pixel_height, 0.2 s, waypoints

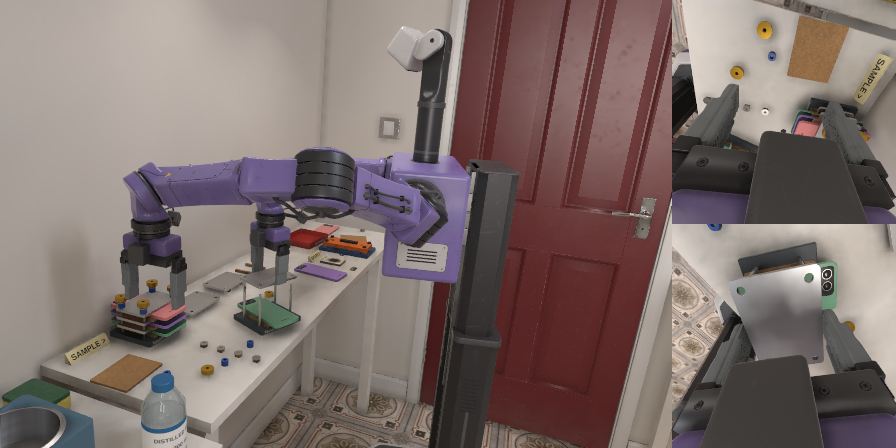R -135 439 1100, 0 100 0, -72 0 69, 79. L -319 399 850, 0 100 0, -95 0 32, 94. Base. Camera 566, 2 27 96, 100 -6 0

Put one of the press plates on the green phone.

R268283098500500500490 L154295167 B500500500
